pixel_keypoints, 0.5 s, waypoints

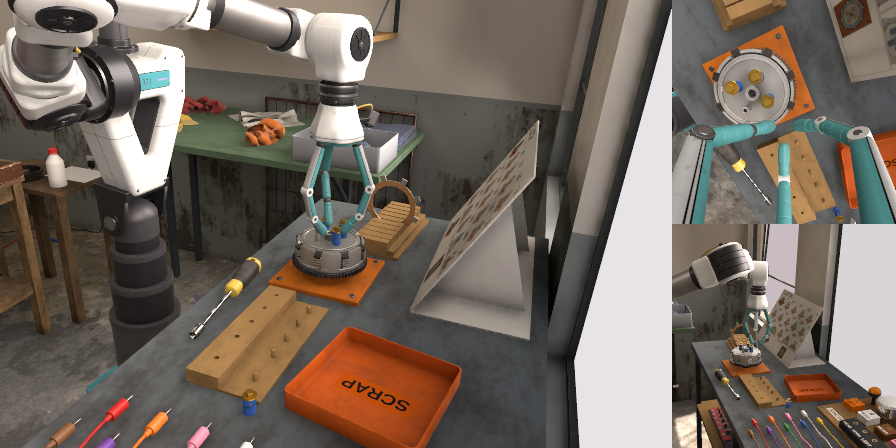R -7 2 878, -5 92 39, 27 39 -88, 26, tips 0 -19 199, 17 10 200, -17 10 199. Base. Camera 482, 4 -92 -40

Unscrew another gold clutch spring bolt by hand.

R511392587511480579505493587t500500500i500500500m501500500 B500500500
